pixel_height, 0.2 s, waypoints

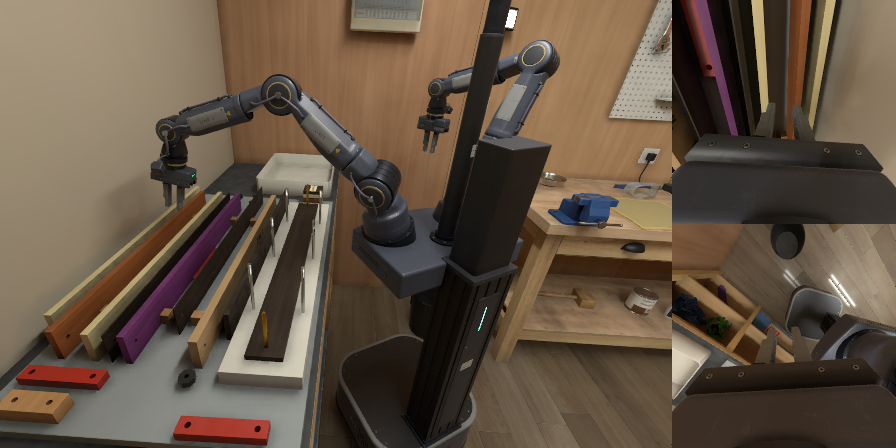R 383 319 1260, -1 100 0, 72 0 -69, 21. L -467 419 874, -19 98 0, -98 -19 11, 24. Base. Camera 590, 2 47 88, 100 -4 0

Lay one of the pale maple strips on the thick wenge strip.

R428148271500500500500 L155211151502493502500 B500500500
